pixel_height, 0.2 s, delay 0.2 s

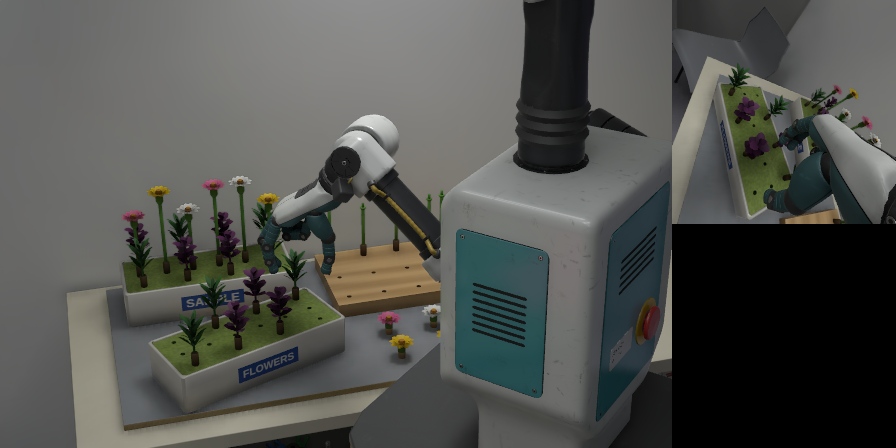R -72 813 1453, 1 100 0, -98 0 20, 62, tips 14 8 124, 24 86 125, 6 85 126, -10 41 65, -22 39 59. Base. Camera 989, -1 46 89, 100 2 0

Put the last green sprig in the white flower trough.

R355245172500478500501t500500500i500500500m500500500r500500500l500500500 B500500500
